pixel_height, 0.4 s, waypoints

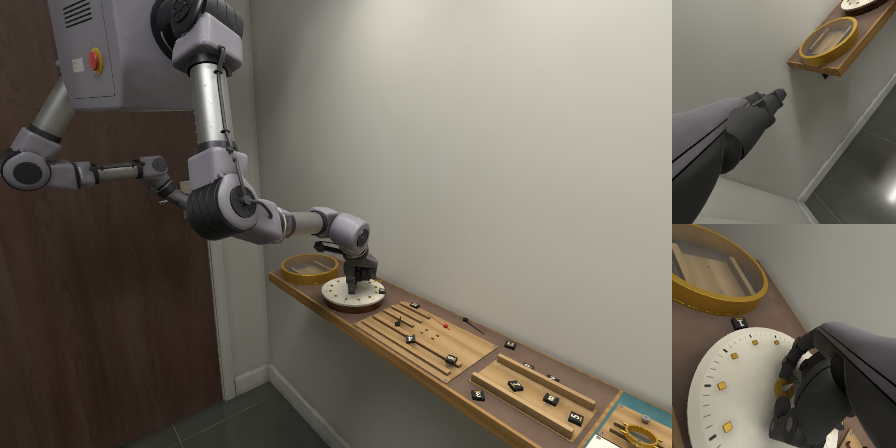R 50 445 905, -1 100 0, 31 1 95, 9, tips 15 29 108, 22 60 109, 5 45 65, -12 42 58, -28 40 52. L -482 358 1184, 0 100 0, -95 0 -32, 29, tips 56 -104 75, 30 -143 96, 5 -153 102, -20 -145 97, -44 -123 85. Base. Camera 466, 0 28 96, 100 0 0

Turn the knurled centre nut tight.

R353291019500593499491t501503500i500497499m500499500r500500500l500499501 L191228108500500500499t500500500i500500500m500500500r500500500l500500500 B500500500
